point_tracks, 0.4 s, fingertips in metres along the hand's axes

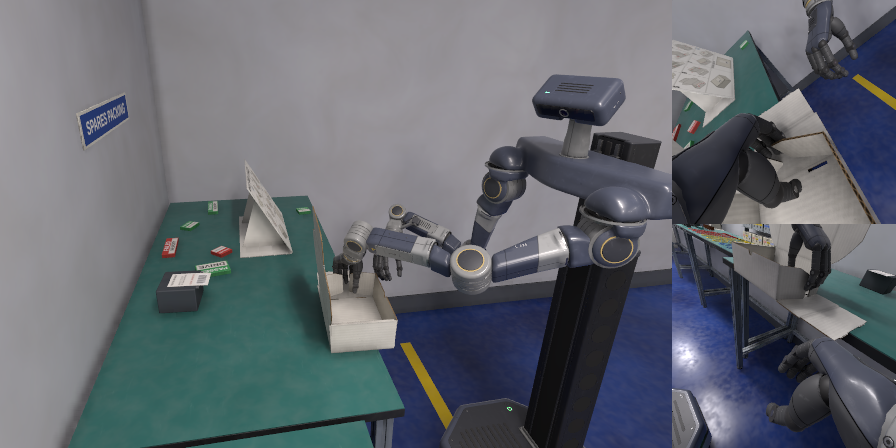R 205 181 1582, 22 97 -4, -73 14 -67, 44, tips 15 17 124, 21 76 126, 4 76 125, -13 77 122, -27 79 109. L 50 184 1367, -1 93 37, 21 37 -91, 44, tips 15 -17 124, 21 -76 126, 4 -76 126, -13 -76 121, -28 -79 109. Base. Camera 1552, 1 -93 -38
0: (385.2, 241.0, 1.587)
1: (398.4, 272.1, 1.603)
2: (386.9, 275.9, 1.560)
3 thumb: (0.015, 0.017, 0.124)
4 index: (0.021, 0.076, 0.126)
5 middle: (0.004, 0.076, 0.125)
6 ring: (-0.013, 0.077, 0.122)
7 little: (-0.027, 0.079, 0.109)
10: (352.2, 247.3, 1.323)
11: (353.8, 288.0, 1.339)
12: (348.7, 277.9, 1.396)
13 thumb: (0.015, -0.017, 0.124)
14 index: (0.021, -0.076, 0.126)
15 middle: (0.004, -0.076, 0.126)
16 ring: (-0.013, -0.076, 0.121)
17 little: (-0.028, -0.079, 0.109)
base: (0.000, 0.000, 0.000)

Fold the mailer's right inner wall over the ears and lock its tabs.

0: (385.0, 246.8, 1.595)
1: (398.2, 277.6, 1.611)
2: (386.7, 281.6, 1.568)
4 index: (0.021, 0.076, 0.125)
7 little: (-0.027, 0.078, 0.109)
10: (354.4, 261.7, 1.296)
11: (355.9, 303.0, 1.312)
12: (350.5, 291.9, 1.370)
17 little: (-0.028, -0.078, 0.109)
